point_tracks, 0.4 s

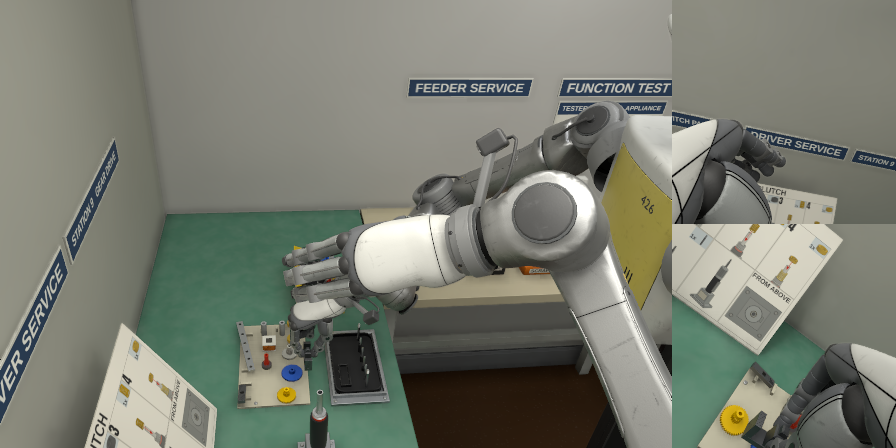R -58 262 1159, -9 83 56, -99 -2 -12, 1, tips 17 38 134, 17 62 135, 7 49 67, -11 47 60. L 11 36 625, -35 16 92, 91 -18 38, 104, tips 9 10 133, 25 -112 135, 7 -113 135, -11 -113 131. Camera 1776, 4 -82 -56
0: (310.5, 306.9, 1.092)
1: (311.7, 350.3, 1.160)
2: (301.7, 350.3, 1.158)
3: (0.017, 0.038, 0.134)
4: (0.017, 0.062, 0.135)
5: (0.007, 0.049, 0.067)
6: (-0.011, 0.047, 0.060)
10: (393.1, 240.5, 0.514)
11: (393.4, 244.5, 0.648)
12: (292.7, 266.8, 0.602)
13: (0.009, 0.010, 0.133)
14: (0.025, -0.112, 0.135)
15: (0.007, -0.113, 0.135)
16: (-0.011, -0.113, 0.131)

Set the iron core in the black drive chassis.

0: (347.5, 310.7, 1.120)
1: (347.3, 352.8, 1.189)
2: (337.9, 352.9, 1.186)
3: (0.018, 0.056, 0.128)
4: (0.020, 0.046, 0.129)
6: (-0.011, 0.046, 0.060)
10: (393.2, 240.6, 0.514)
11: (393.3, 244.7, 0.648)
12: (292.7, 266.9, 0.602)
